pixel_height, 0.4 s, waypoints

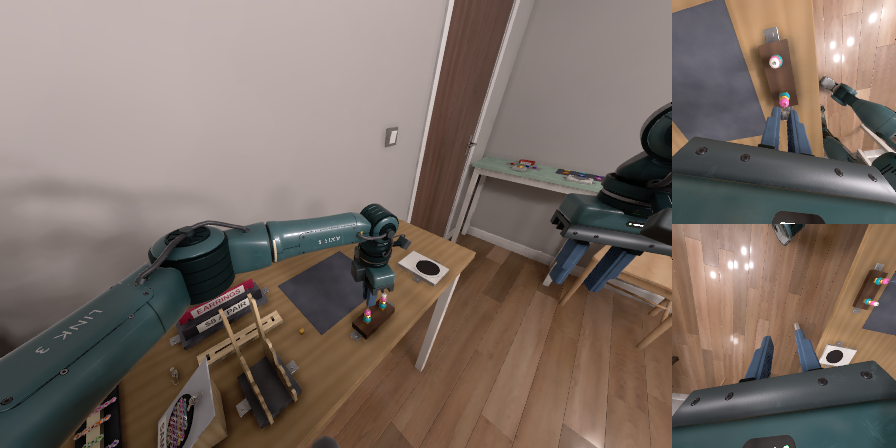R 360 242 245, 0 100 1, -92 -1 38, 31. L 80 428 369, 0 100 0, 29 0 -96, 11. Base. Camera 542, 0 52 86, 100 0 0

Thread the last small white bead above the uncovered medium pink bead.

R576277300501500499500 L368297111500500501498 B500500500
